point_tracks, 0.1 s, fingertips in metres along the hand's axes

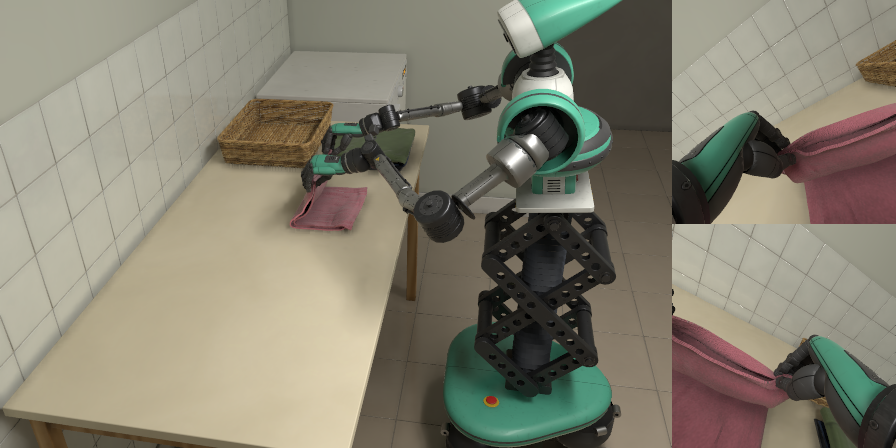R -24 -212 2116, -46 78 43, -86 -51 0, 0, tips 13 41 124, 22 53 126, 2 52 127, -13 47 121, -28 49 109. L -69 -115 1953, -42 64 64, 89 44 13, 1, tips 18 -37 125, 22 -54 127, 2 -52 126, -13 -47 122, -28 -49 109. Base. Camera 1046, -4 -86 -52
0: (345.5, 121.5, 2.065)
1: (330.1, 155.9, 2.116)
2: (324.5, 152.6, 2.116)
3 thumb: (0.013, 0.041, 0.124)
4 index: (0.022, 0.053, 0.126)
5 middle: (0.002, 0.052, 0.127)
6 ring: (-0.013, 0.047, 0.121)
7 little: (-0.028, 0.049, 0.109)
10: (328.0, 152.8, 1.876)
11: (314.0, 184.4, 1.955)
12: (307.5, 181.1, 1.952)
13 thumb: (0.018, -0.037, 0.125)
14 index: (0.022, -0.054, 0.127)
15 middle: (0.002, -0.052, 0.126)
16 ring: (-0.013, -0.047, 0.122)
17 little: (-0.028, -0.049, 0.109)
base: (0.000, 0.000, 0.000)

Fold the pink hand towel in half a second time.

0: (348.3, 123.6, 2.067)
1: (332.3, 157.6, 2.118)
2: (326.8, 154.3, 2.118)
3 thumb: (0.021, 0.081, 0.100)
4 index: (0.018, 0.026, 0.112)
5 middle: (0.005, 0.037, 0.119)
6 ring: (-0.013, 0.048, 0.121)
10: (331.2, 155.1, 1.878)
11: (316.2, 186.2, 1.956)
12: (310.0, 182.9, 1.953)
13 thumb: (0.021, -0.080, 0.100)
14 index: (0.019, -0.027, 0.114)
15 middle: (0.005, -0.039, 0.119)
